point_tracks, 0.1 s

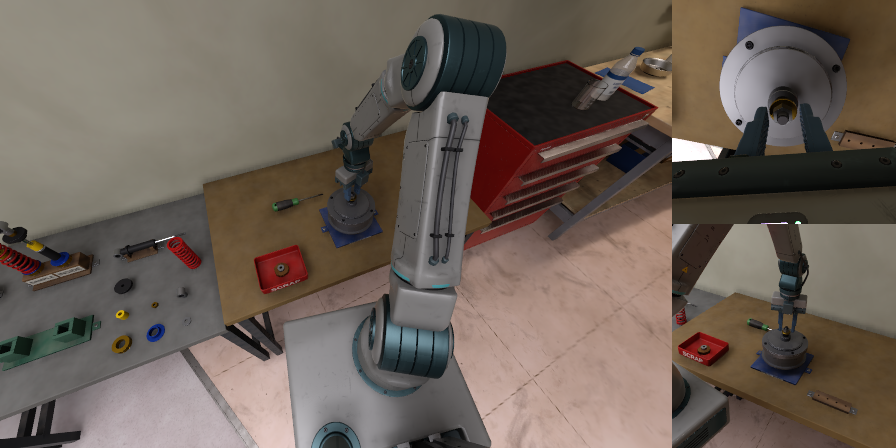R 53 -99 847, -1 57 82, 75 -54 38, 32. Base. Head -12 55. Camera 797, 0 -57 -82
0: (353.8, 164.4, 0.748)
1: (345.5, 196.3, 0.837)
2: (357.2, 188.3, 0.856)
base: (0.000, 0.000, 0.000)
head: (-0.217, 0.968)

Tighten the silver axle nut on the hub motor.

0: (353.6, 164.6, 0.748)
1: (347.3, 197.8, 0.834)
2: (355.1, 187.4, 0.860)
head: (-0.216, 0.968)
